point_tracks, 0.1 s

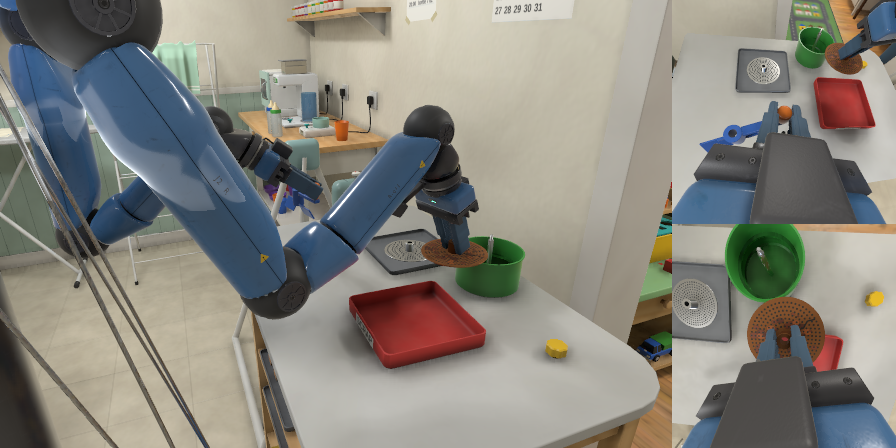R 212 32 800, 32 78 54, 56 31 -77, 21. L -44 -69 893, 81 48 33, 15 38 -91, 19. Base. Camera 476, -2 -92 -39
0: (441.0, 185.8, 0.735)
1: (445.7, 237.4, 0.816)
2: (463.1, 245.1, 0.784)
10: (260.3, 156.4, 0.854)
11: (313.9, 191.3, 0.875)
12: (312.0, 185.3, 0.911)
base: (0.000, 0.000, 0.000)

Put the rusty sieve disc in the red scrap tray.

0: (422.9, 208.0, 0.719)
1: (433.5, 260.8, 0.791)
2: (441.8, 265.2, 0.776)
10: (260.3, 156.4, 0.854)
11: (313.4, 189.8, 0.884)
12: (312.4, 186.6, 0.902)
